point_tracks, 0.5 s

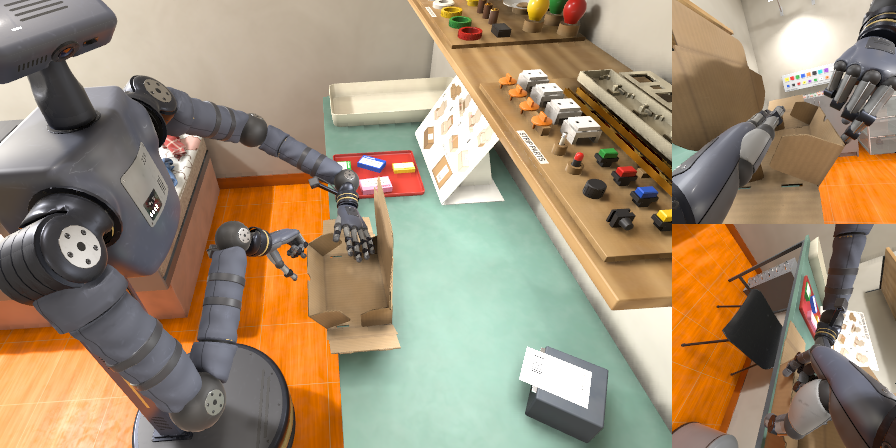R -95 101 1021, 54 70 47, 24 -66 71, 38, tips 15 10 125, 15 83 125, 6 44 74, -10 40 66, -21 39 60. L 6 81 1081, -25 97 6, -36 -15 92, 28, tips 56 -104 74, 27 -144 97, 4 -150 106, -17 -145 97, -40 -123 84. Base. Camera 1664, -4 -73 -68
0: (267.3, 230.1, 0.964)
1: (293.2, 272.1, 1.001)
2: (300.4, 255.1, 1.041)
3: (0.015, 0.010, 0.125)
4: (0.015, 0.083, 0.125)
5: (0.006, 0.044, 0.074)
6: (-0.010, 0.040, 0.066)
7: (-0.021, 0.039, 0.060)
10: (348.7, 209.6, 1.073)
11: (334.2, 251.7, 1.103)
12: (340.8, 255.7, 1.059)
13: (0.056, -0.104, 0.074)
14: (0.027, -0.144, 0.097)
15: (0.004, -0.150, 0.106)
16: (-0.017, -0.145, 0.097)
17: (-0.040, -0.123, 0.084)
base: (0.000, 0.000, 0.000)

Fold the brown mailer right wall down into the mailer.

0: (286.8, 223.4, 0.957)
1: (310.1, 266.4, 0.997)
2: (316.6, 249.6, 1.038)
3: (0.016, 0.010, 0.124)
4: (0.015, 0.082, 0.125)
7: (-0.021, 0.040, 0.059)
10: (347.8, 215.9, 1.087)
11: (337.1, 257.9, 1.120)
12: (342.9, 262.0, 1.075)
14: (0.027, -0.143, 0.097)
15: (0.004, -0.153, 0.102)
17: (-0.043, -0.116, 0.092)
base: (0.000, 0.000, -0.001)
